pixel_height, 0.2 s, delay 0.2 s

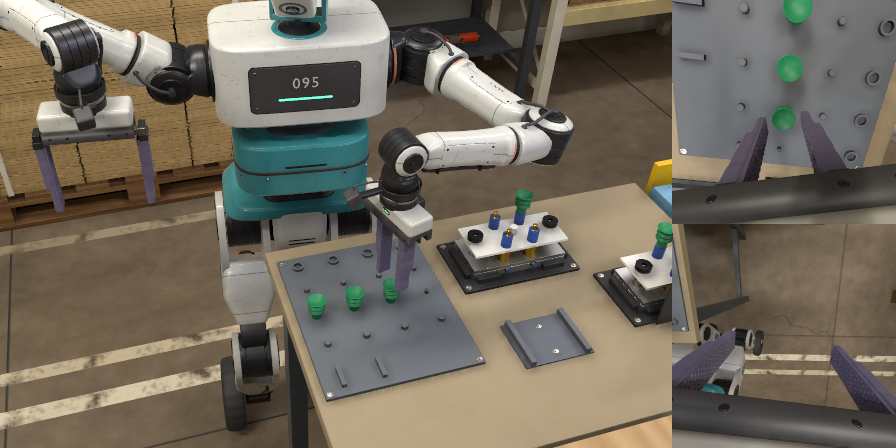R -353 736 950, 0 100 0, -99 0 -17, 128. L 110 926 983, 0 100 0, -53 0 85, 45. Base. Camera 991, 1 64 77, 100 -1 0

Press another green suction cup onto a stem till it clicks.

R104197256 L391283042500500500500 B500500500
